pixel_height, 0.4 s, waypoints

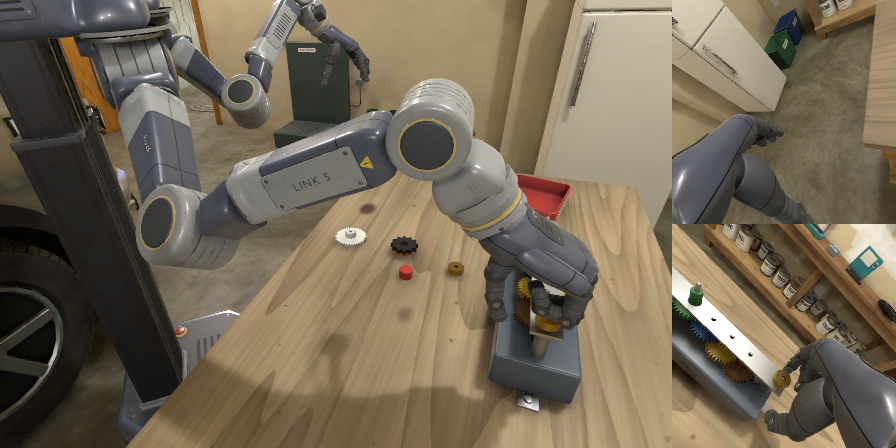R 192 317 306, 2 100 -1, 98 -2 -22, 31, tips 15 17 124, 15 83 126, 7 43 74, -10 40 66, -21 39 59. L 14 243 1108, 0 100 0, -95 0 -32, 96, tips 15 12 123, 21 -106 124, 4 -106 125, -13 -107 122, -28 -104 102. Base. Camera 429, -3 53 85, 100 5 0

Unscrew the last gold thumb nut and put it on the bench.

R526307113501500500485t500500500i502483498m499500500r500500500l500500499 L344078186 B500500500
